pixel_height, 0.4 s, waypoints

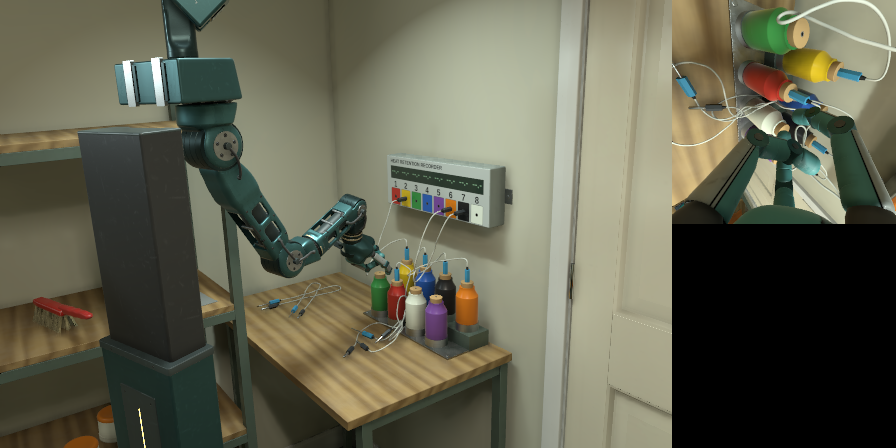R 109 556 1597, 59 72 37, 76 -65 4, 30, tips 0 29 107, 17 10 152, -18 10 153. Base. Camera 755, -1 25 97, 100 5 0

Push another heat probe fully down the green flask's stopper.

R378279176499540548500t500500500i501500500m500500500 B500500500
